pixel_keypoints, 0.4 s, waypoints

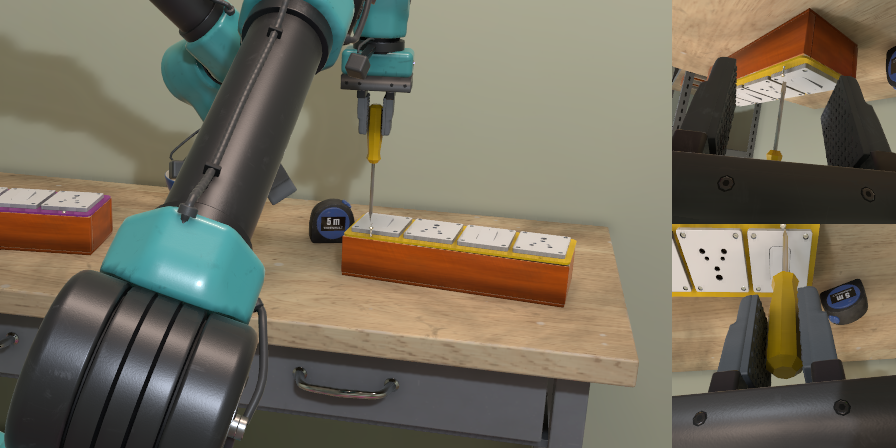R 55 -139 1342, -3 95 31, -99 -7 11, 21. L -82 -54 1323, 50 80 35, -23 -27 94, 57. Camera 506, 3 -95 -31

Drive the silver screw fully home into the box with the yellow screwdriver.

R542219500543348505533349494 L393331500
